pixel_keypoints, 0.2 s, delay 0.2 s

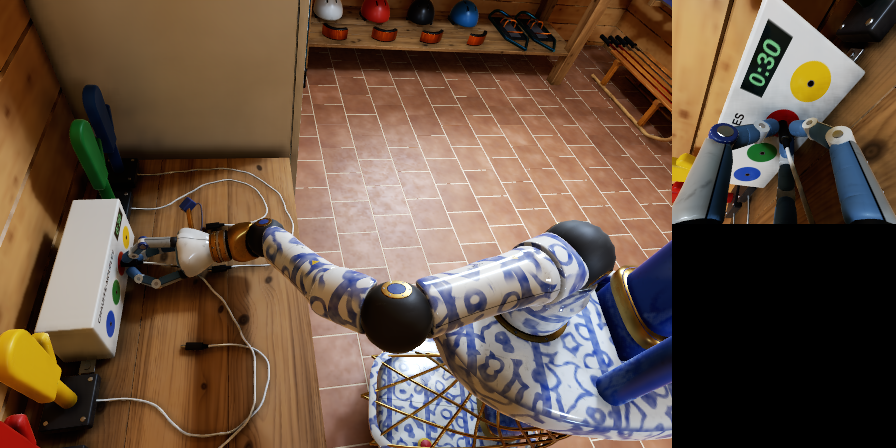R -376 71 783, -98 18 -8, 5 60 80, 14, tips 0 -15 143, 11 9 144, -11 11 145. Base. Camera 1608, 13 -62 -77

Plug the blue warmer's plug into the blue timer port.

R371521472301535477315556494t500493502i508503502m491501501 B500500500
